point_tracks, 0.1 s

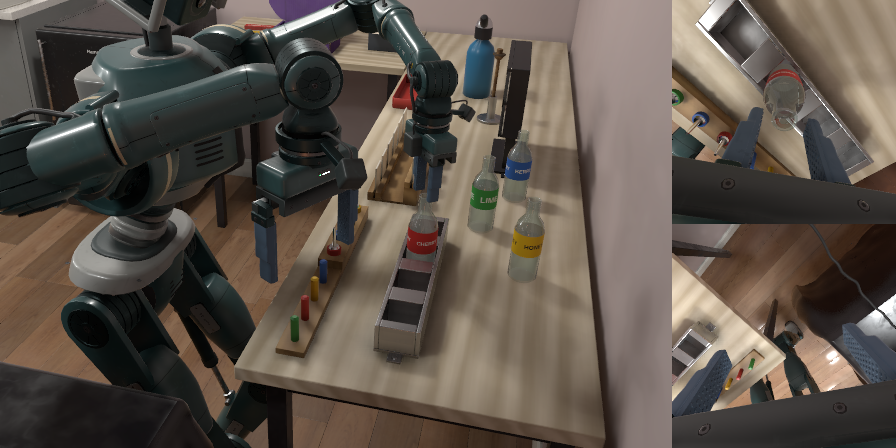R -31 31 813, -2 87 49, -71 34 -62, 110. L 166 -64 1300, -1 87 49, 37 46 -81, 41. Base. Camera 773, 2 -87 -49
0: (307.7, 153.9, 0.755)
1: (347.3, 230.4, 0.854)
2: (264.5, 271.0, 0.773)
10: (430.1, 127.3, 1.241)
11: (433.0, 195.5, 1.275)
12: (417.2, 181.5, 1.325)
base: (0.000, 0.000, 0.000)

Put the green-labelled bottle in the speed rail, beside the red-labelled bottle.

0: (307.6, 153.9, 0.755)
1: (347.2, 230.4, 0.854)
2: (264.4, 271.0, 0.773)
10: (435.1, 113.1, 1.237)
11: (438.2, 182.2, 1.271)
12: (421.4, 168.0, 1.322)
